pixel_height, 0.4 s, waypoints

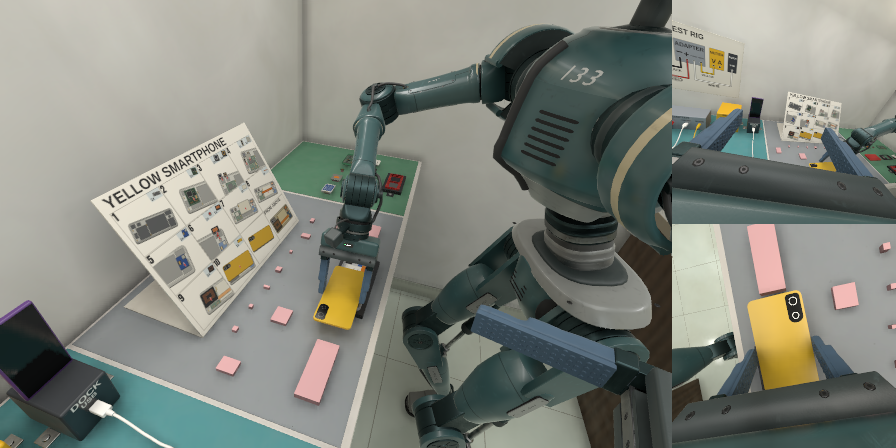R 41 495 465, -10 93 -35, -96 0 28, 74. L 82 177 88, -84 7 54, 54 -5 84, 110. Base. Camera 546, 3 58 82, 100 -6 0

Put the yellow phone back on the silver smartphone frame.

R351272043501503500497 L468403369 B500500500
